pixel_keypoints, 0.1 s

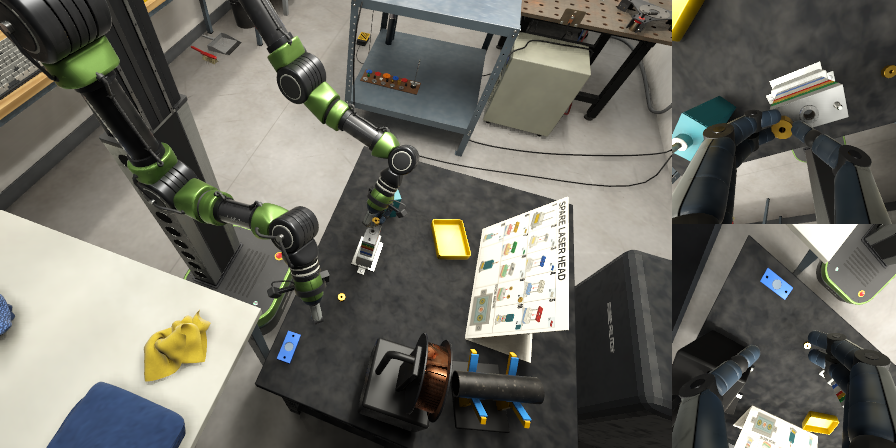R -63 188 837, -4 55 83, -38 -78 50, 53, tips 0 -36 145, 12 34 146, -12 35 147. L 124 -10 1085, -1 53 85, -73 58 -37, 13, tips 0 16 143, 12 -12 144, -12 -16 146. Base. Camera 1054, 4 -56 -83

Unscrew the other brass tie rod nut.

R471584500479639498467594502t500500500i500500500m500500500 L545459501538497501540489500t500474486i500516492m500525487 B500500500
